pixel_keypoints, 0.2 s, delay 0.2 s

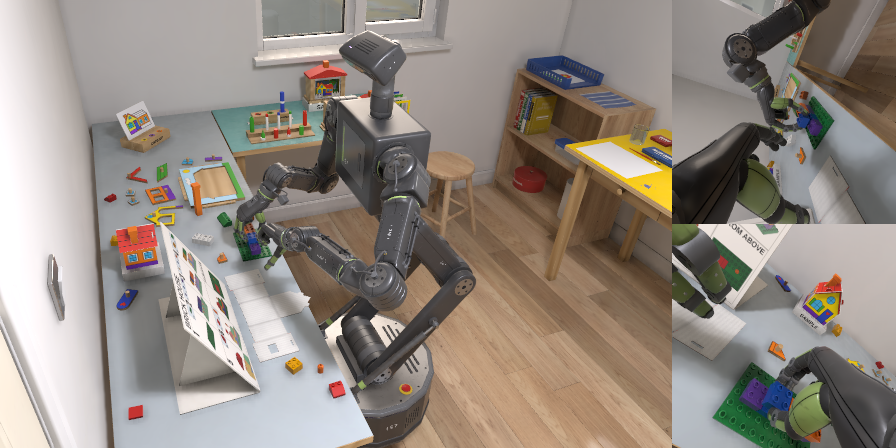R -274 39 1812, -3 83 56, -93 19 -33, 26, tips 15 24 124, 23 65 126, 6 65 125, -10 43 56, -22 42 51. L -208 82 1641, -59 61 52, 24 76 -61, 87, tips 15 4 124, 23 -97 126, 7 -98 125, -10 -40 66, -22 -39 60. Base. Camera 1109, 3 -83 -56

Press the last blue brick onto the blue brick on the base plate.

R413468504420514502411516504t502520494i500490497m500491496r500500500l500500500 L451503500t500500500i500500500m500500500r500500500l500500500 B500500500
